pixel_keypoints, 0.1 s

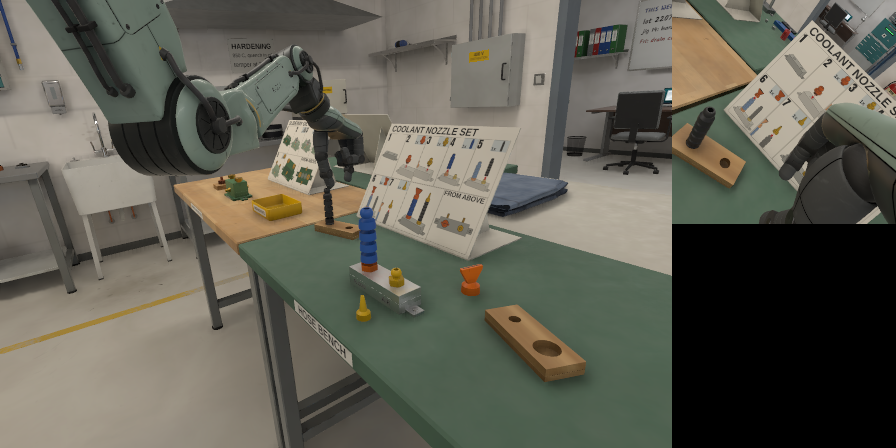R 7 -108 849, 10 94 33, 68 -31 67, 23, tips 20 27 149, 20 85 150, 8 52 89, -13 49 80. Camera 1200, -8 -94 -33

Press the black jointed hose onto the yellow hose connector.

R493350554493428556501423552t500500500i500499500m500500501r500500500
